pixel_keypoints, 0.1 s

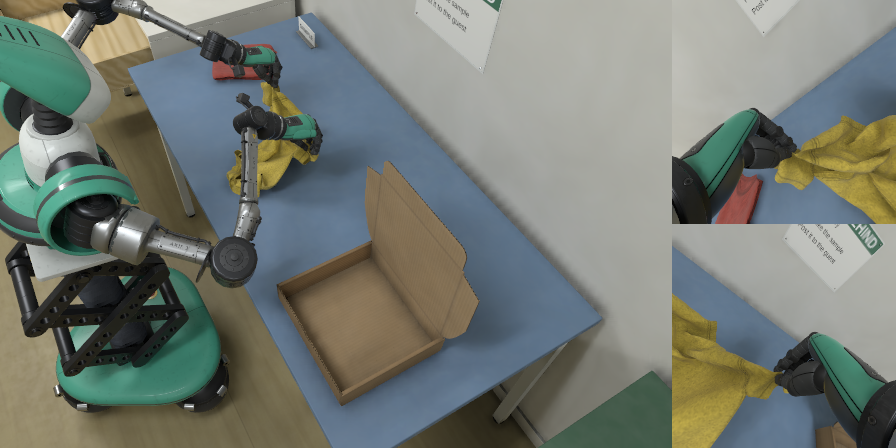R -73 -205 1425, 21 48 85, 84 -53 10, 0, tips 14 41 125, 23 53 126, 3 52 126, -12 47 122, -28 49 109. L -180 -407 1579, 21 49 85, -84 53 -10, 0, tips 14 -45 124, 26 -47 124, 3 -53 126, -13 -47 122, -27 -49 109. Base. Camera 1194, 1 -60 -80

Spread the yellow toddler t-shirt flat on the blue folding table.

R454330482465378484471372484t504530486i497482492m501491495r500500500l500500500 L415234485427283486433278486t505472487i494511495m501511494r500499500l500500500 B500500500
